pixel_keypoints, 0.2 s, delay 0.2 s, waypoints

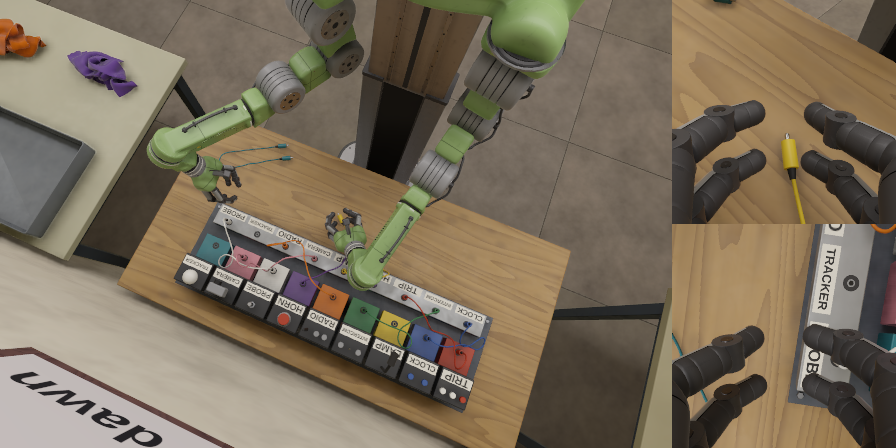R -308 -99 1129, 34 31 89, -23 94 -24, 24, tips 18 -20 147, 18 20 147, -18 20 147, -18 -20 147. L 14 -18 1199, -24 -58 78, 95 -30 7, 24, tips 18 20 147, 18 -20 146, -18 -20 147, -18 20 147. Base. Camera 1237, 0 -25 -97

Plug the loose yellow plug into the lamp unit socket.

R368422499395440499392456500t500500500i500500500m500500500r500500500 L516532524513488514498495513i500500500m500499500r500500500 B500500500
